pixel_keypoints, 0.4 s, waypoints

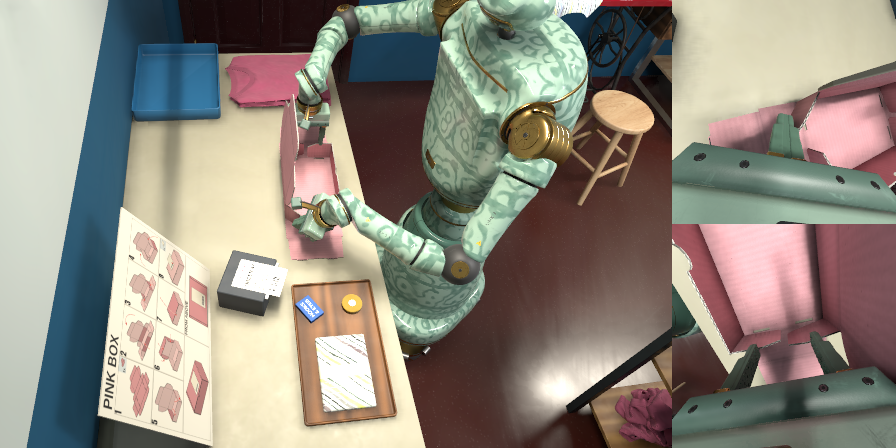R -85 -242 1505, -11 61 79, -99 3 -16, 71. L -99 -1 1361, -57 17 81, 33 -85 41, 0. Base. Camera 1123, 10 -60 -79

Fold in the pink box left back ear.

R471331507486378507453378507 L488453523466473520465484520 B500500500
